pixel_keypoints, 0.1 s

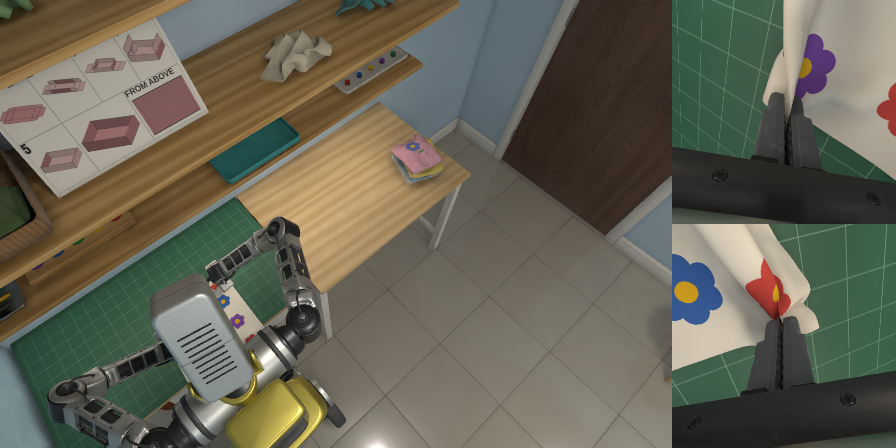R -439 211 1615, -23 24 94, -64 -77 4, 2. L -587 400 1505, -35 9 93, 58 80 14, 3. Base. Camera 2303, -3 -50 -86

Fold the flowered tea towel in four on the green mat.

R382575506386585505385582506 L333674504338672504336668506 B500500500
